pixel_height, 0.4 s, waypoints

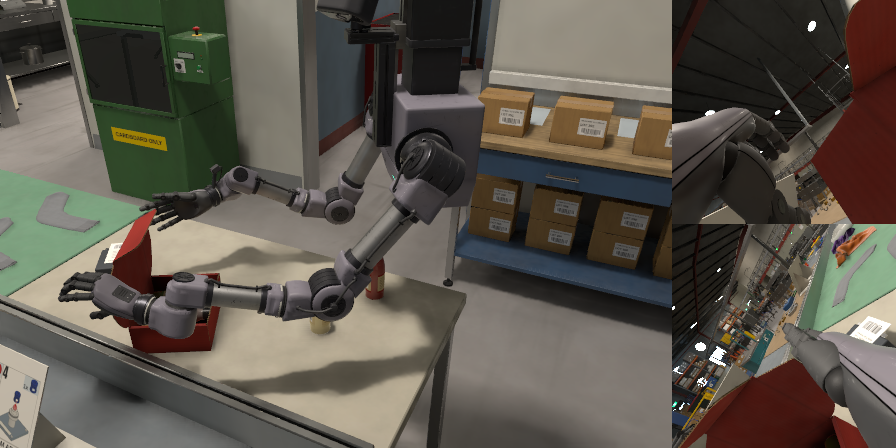R -460 721 1342, -22 5 -97, -96 17 23, 29, tips 55 104 74, 30 143 97, 5 153 103, -20 145 97, -44 122 85. L -552 727 974, -89 44 15, 43 90 -7, 66, tips 15 -6 124, 24 -87 125, 5 -88 125, -14 -87 122, -36 -87 109. Base. Camera 966, 0 49 87, 100 1 0

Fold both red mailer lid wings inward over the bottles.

R165220244500500500499t500500501i500499501m500500500r500500500l500500500 L084295238500500500499t500500500i500500500m500500500r500500500l500499500
